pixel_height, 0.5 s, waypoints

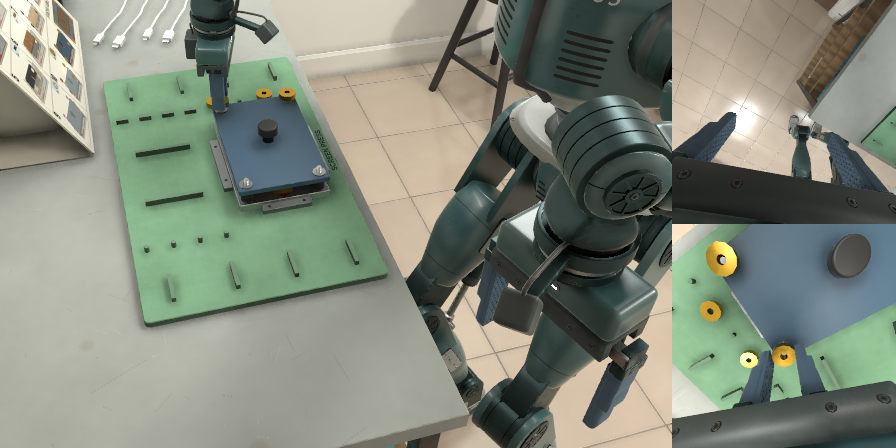R -162 765 1076, 0 100 0, 0 0 -100, 27. L 184 524 389, 0 100 0, -58 0 81, 110. Base. Camera 842, 2 70 72, 100 -3 0

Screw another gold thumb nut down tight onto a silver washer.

R219096075500639500473 L540356319 B500500500
